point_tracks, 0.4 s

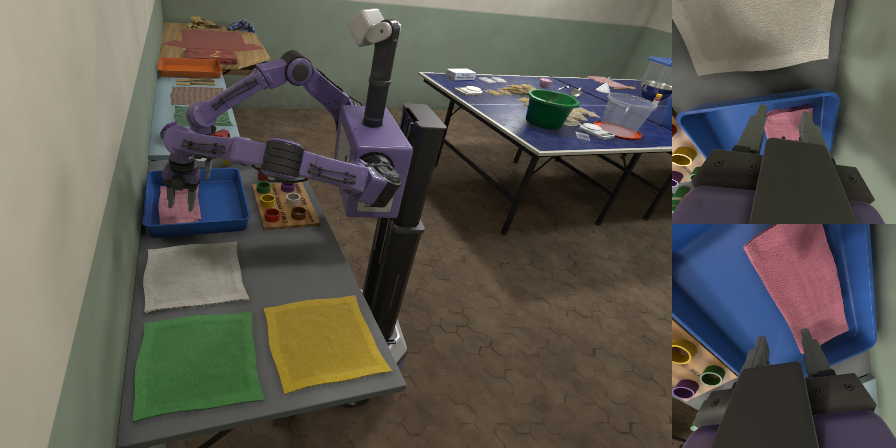R -466 -173 1429, -22 80 56, -98 -17 -13, 47. L -466 -59 1266, -21 80 56, -98 -17 -13, 47. Base. Camera 1632, 11 -82 -57
0: (199.2, 140.0, 1.362)
1: (208.0, 174.1, 1.433)
2: (187.8, 170.4, 1.424)
10: (180.7, 168.6, 1.199)
11: (168.9, 201.4, 1.262)
12: (191.9, 205.3, 1.271)
base: (0.000, 0.000, 0.000)

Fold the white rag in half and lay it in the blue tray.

0: (190.5, 145.1, 1.319)
1: (203.5, 179.9, 1.388)
2: (183.1, 177.4, 1.386)
10: (166.6, 175.0, 1.156)
11: (159.5, 209.9, 1.222)
12: (182.7, 212.7, 1.224)
